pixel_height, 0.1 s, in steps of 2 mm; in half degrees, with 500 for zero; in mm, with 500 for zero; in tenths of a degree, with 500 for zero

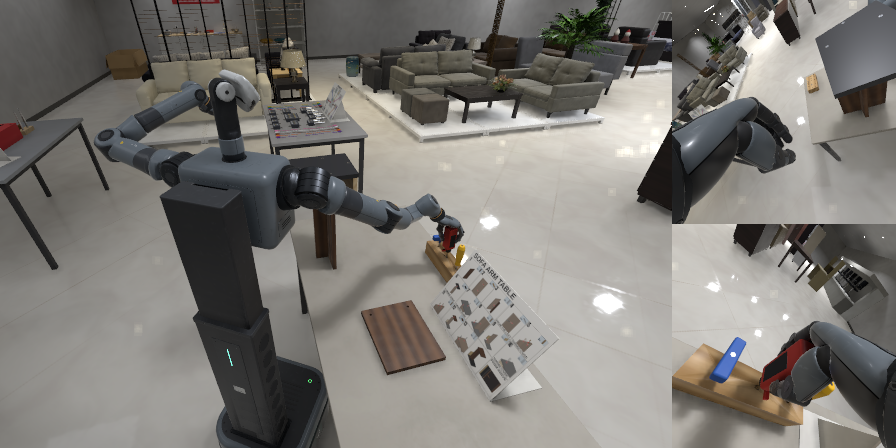R 485 903 1231, 10 99 -4, 99 -10 9, 38, tips 17 21 123, 26 72 125, 6 78 125, -14 68 121. L -465 498 1432, 0 100 -1, -81 0 -59, 11, tips 17 -33 124, 25 -60 125, 6 -60 125, -14 -60 121. Base. Camera 1799, -1 56 83, 100 1 0

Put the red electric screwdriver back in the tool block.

R447237446500500500485t506547478i499477493m499475491r500500500 L228135651500500500501t500500500i500500500m500500500r499499500 B500500500
